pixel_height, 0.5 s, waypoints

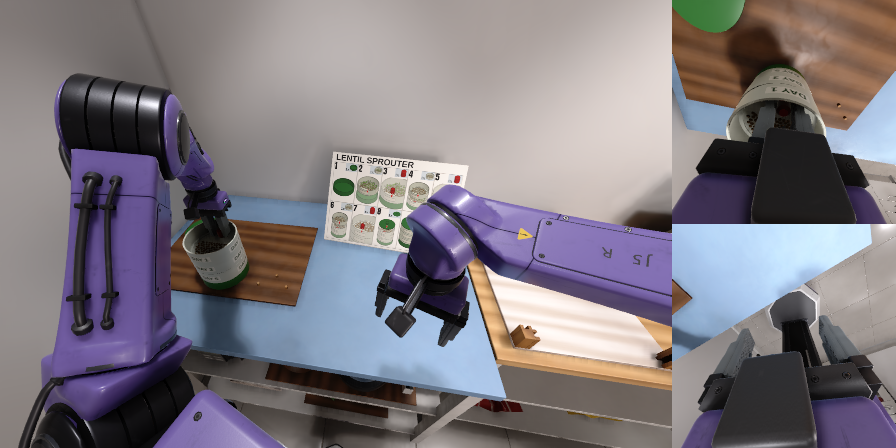R 125 392 198, 0 100 0, 88 0 -47, 94. L -331 482 512, 0 100 0, 100 0 -9, 26. Base. Camera 630, 0 67 75, 100 0 0

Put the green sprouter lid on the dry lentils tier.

R410319239 L207208202507491500509 B500500500
